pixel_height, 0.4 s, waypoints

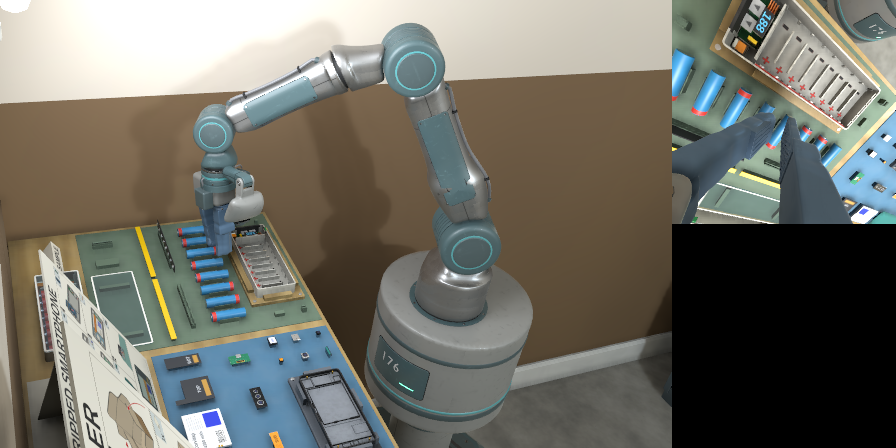R -114 895 1223, 11 99 -12, 64 -16 -75, 13. Base. Camera 958, 7 55 83, 99 -13 0

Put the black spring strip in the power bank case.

R208245064491575497500 B500500500
